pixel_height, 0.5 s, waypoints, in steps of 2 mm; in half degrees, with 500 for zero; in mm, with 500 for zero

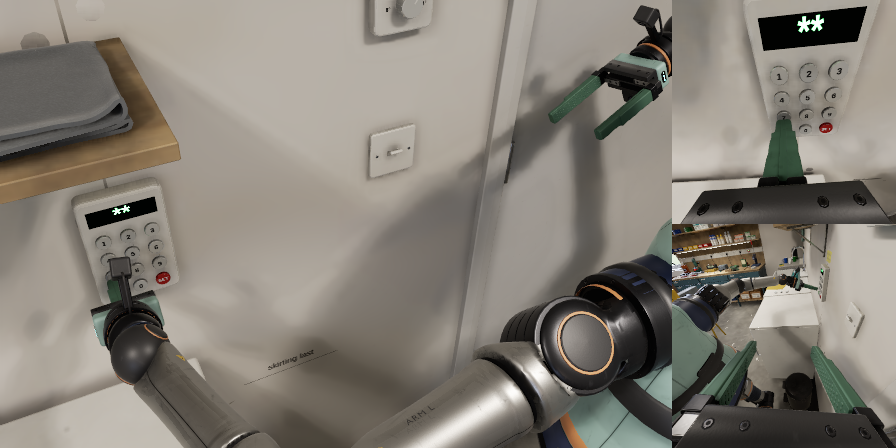R 355 503 866, -77 39 -50, -46 20 86, 80. L -320 672 698, -41 34 84, 90 0 44, 0. Camera 1752, 0 62 78, 100 1 0

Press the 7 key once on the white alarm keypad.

R579121625 L118292540500500500500
